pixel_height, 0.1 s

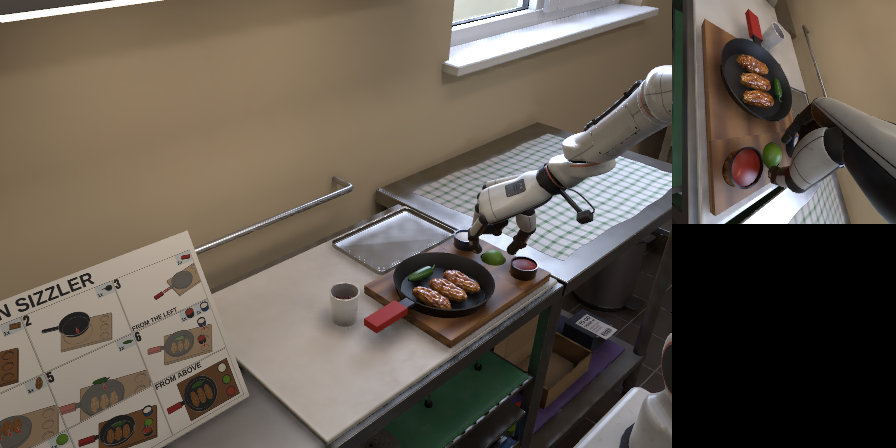R 349 729 1161, 3 95 32, -100 1 6, 31, tips 21 30 177, 21 103 178, 9 62 102, -14 56 88, -30 55 80. Base. Camera 798, 0 50 87, 100 0 0

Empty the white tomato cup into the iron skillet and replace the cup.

R492235101493500501500i500500500m500500503r500500503l500500503 B500500500
